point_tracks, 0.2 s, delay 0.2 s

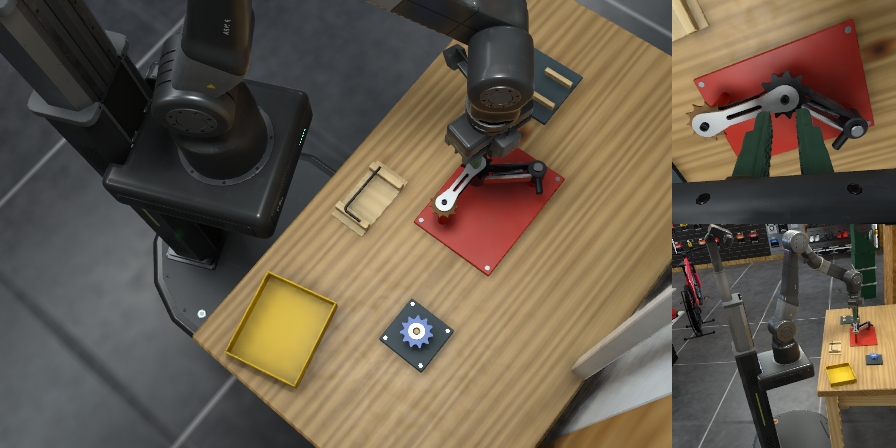R 211 -101 1069, 9 34 94, 81 -57 13, 18. Camera 1109, -9 -34 -94
0: (490.0, 113.4, 0.957)
1: (470.7, 160.6, 1.067)
2: (491.6, 145.9, 1.072)

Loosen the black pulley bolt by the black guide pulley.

0: (485.7, 119.0, 0.984)
1: (467.3, 164.5, 1.094)
2: (487.7, 150.2, 1.099)
